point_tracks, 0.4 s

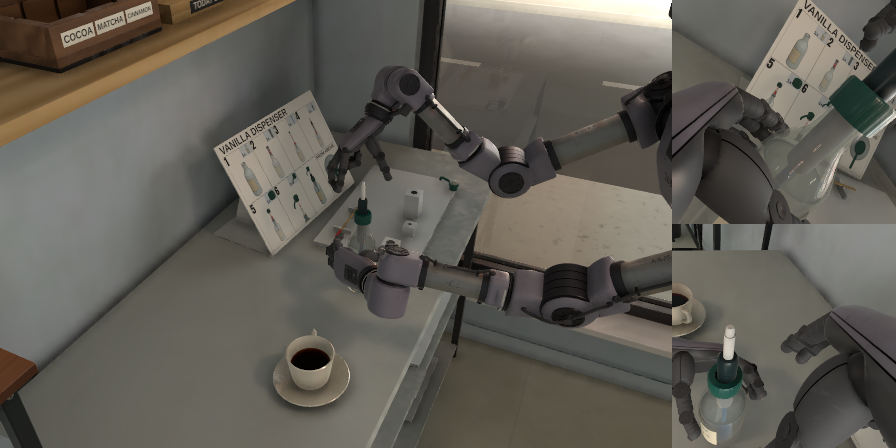R 58 -94 1310, 14 94 31, -95 21 -22, 96, tips 15 -12 123, 26 106 124, 5 106 125, -11 40 66, -27 37 60. L 55 49 1339, 27 -31 91, 96 16 -23, 84, tips 15 3 124, 25 -96 126, 5 -96 125, -15 -97 122, -38 -94 107. Base. Camera 1694, 0 -82 -57
0: (354.2, 126.0, 1.273)
1: (386.1, 175.1, 1.322)
2: (336.2, 185.6, 1.297)
3: (0.015, -0.012, 0.123)
4: (0.026, 0.106, 0.124)
5: (0.005, 0.106, 0.125)
6: (-0.011, 0.040, 0.066)
7: (-0.027, 0.037, 0.060)
10: (345.6, 264.5, 1.229)
11: (382.1, 248.7, 1.327)
12: (337.1, 240.9, 1.351)
13: (0.015, 0.003, 0.124)
14: (0.025, -0.096, 0.126)
15: (0.005, -0.096, 0.125)
16: (-0.015, -0.097, 0.122)
17: (-0.038, -0.094, 0.107)
base: (0.000, 0.000, 0.000)

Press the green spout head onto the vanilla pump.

0: (354.3, 126.0, 1.273)
1: (386.3, 175.1, 1.322)
2: (336.4, 185.6, 1.298)
4: (0.026, 0.105, 0.124)
10: (348.7, 281.6, 1.187)
11: (382.6, 262.0, 1.288)
12: (335.5, 255.8, 1.307)
14: (0.025, -0.097, 0.126)
17: (-0.038, -0.095, 0.107)
base: (0.007, -0.003, -0.068)
